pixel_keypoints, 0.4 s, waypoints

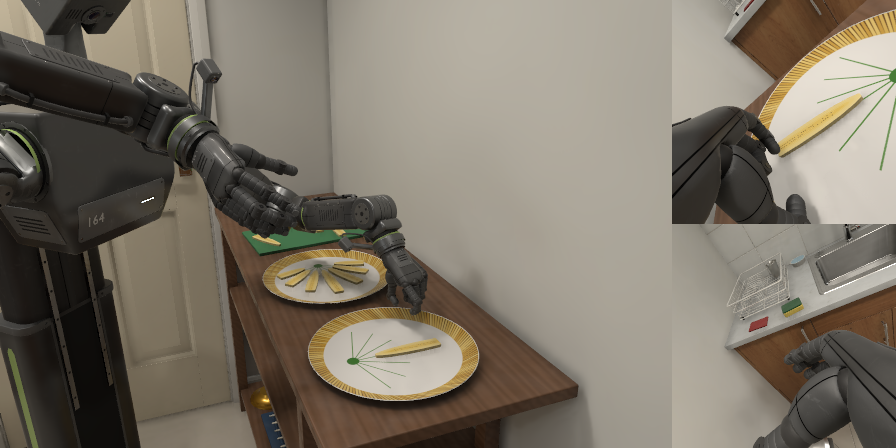R -53 -39 641, 90 32 29, 7 55 -83, 81, tips 13 -10 103, 18 89 104, 3 90 105, -11 90 102, -24 88 86. L 131 166 1057, 11 95 29, -49 -20 85, 27, tips 13 -12 91, 13 -67 91, 5 -37 61, -8 -34 54, -17 -32 48. Base. Camera 1379, -3 -94 -33

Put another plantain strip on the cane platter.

R353392502453417501454482501 L524497641539571623554567638t500500500i500500500m500500501r500500501l500500501 B500500500
